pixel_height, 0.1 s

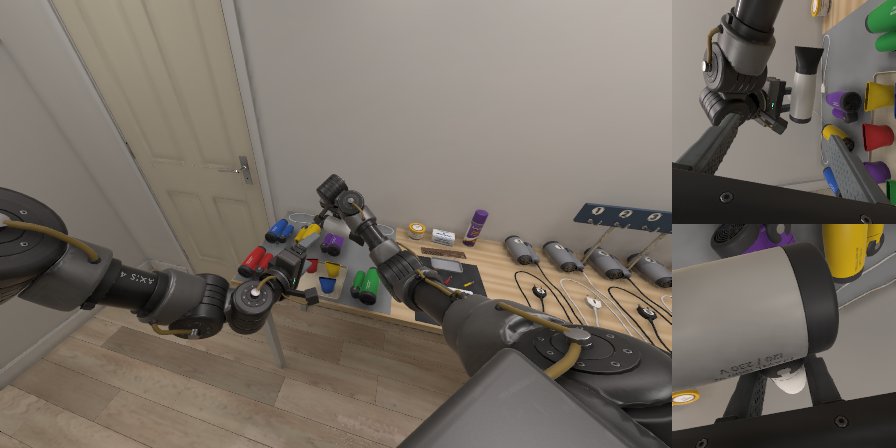R 15 475 723, 13 81 58, -87 -19 45, 34. L -66 393 428, 43 16 89, -28 96 -4, 86. Camera 644, 0 58 81, 100 0 0

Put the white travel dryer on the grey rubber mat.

R349221130495485499466 L310250250500500500500
